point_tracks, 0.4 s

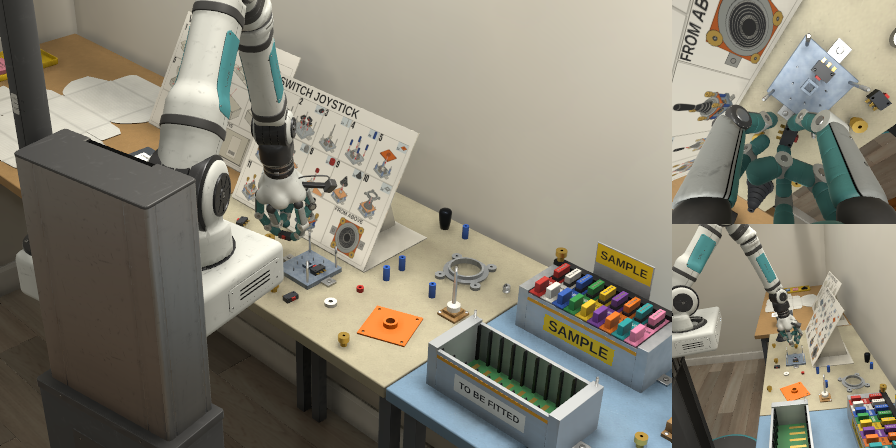R -99 12 2210, 7 77 63, -89 34 -31, 29, tips 0 -26 147, 20 -7 146, -12 -17 93, -12 16 146, -25 -8 146. Base. Camera 2034, 0 -86 -52
0: (279.9, 181.7, 2.134)
1: (296.8, 224.8, 2.218)
2: (275.0, 233.0, 2.203)
3: (0.000, -0.026, 0.147)
4: (0.020, -0.007, 0.146)
5: (-0.012, -0.017, 0.093)
6: (-0.012, 0.016, 0.146)
7: (-0.025, -0.008, 0.146)
base: (0.000, 0.000, 0.000)

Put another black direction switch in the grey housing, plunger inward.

0: (310.7, 191.4, 2.134)
1: (326.5, 237.6, 2.207)
2: (310.0, 240.7, 2.206)
4: (0.014, -0.003, 0.144)
6: (-0.008, 0.012, 0.143)
